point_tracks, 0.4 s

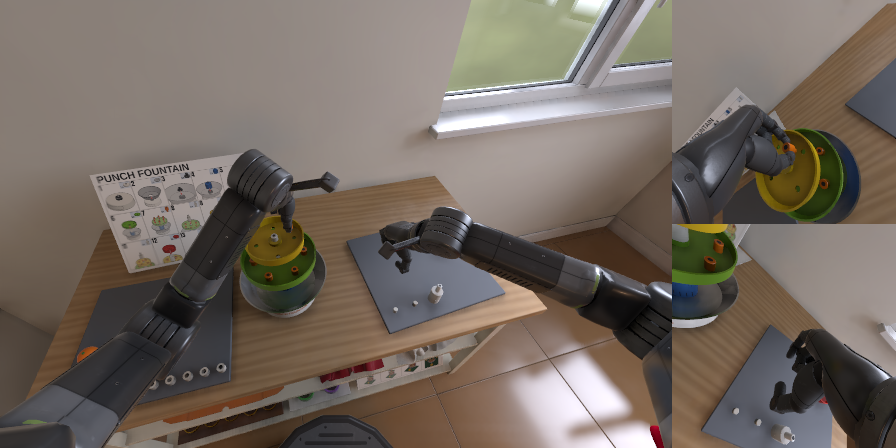R 139 84 669, 0 69 72, -35 -67 65, 25, tips 16 19 106, 16 75 107, 6 44 74, -10 41 66, -21 39 60. L -107 -4 606, 0 69 72, 13 72 -69, 5, tips 15 -32 124, 16 -59 126, 7 -45 63, -10 -42 56, -22 -41 51. Base. Head 0 46. Camera 1459, 0 -69 -72
0: (399.3, 223.3, 0.582)
1: (395.7, 264.0, 0.654)
2: (386.8, 250.2, 0.683)
3: (0.016, 0.019, 0.106)
4: (0.016, 0.075, 0.107)
5: (0.006, 0.044, 0.074)
6: (-0.010, 0.041, 0.066)
7: (-0.021, 0.039, 0.060)
10: (279.3, 177.9, 0.519)
11: (287.3, 225.4, 0.598)
12: (287.2, 217.5, 0.615)
13: (0.015, -0.032, 0.124)
14: (0.016, -0.059, 0.126)
15: (0.007, -0.045, 0.063)
16: (-0.010, -0.042, 0.056)
17: (-0.022, -0.041, 0.051)
base: (0.000, 0.000, 0.000)
head: (-0.001, 0.803)

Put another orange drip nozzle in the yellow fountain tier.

0: (399.3, 223.2, 0.582)
1: (395.7, 264.0, 0.653)
2: (386.7, 250.1, 0.683)
3: (0.016, 0.018, 0.107)
6: (-0.010, 0.041, 0.065)
7: (-0.021, 0.039, 0.059)
10: (282.4, 183.8, 0.531)
11: (290.4, 228.8, 0.611)
12: (290.3, 222.5, 0.624)
13: (0.016, -0.041, 0.122)
14: (0.018, -0.050, 0.123)
17: (-0.021, -0.041, 0.051)
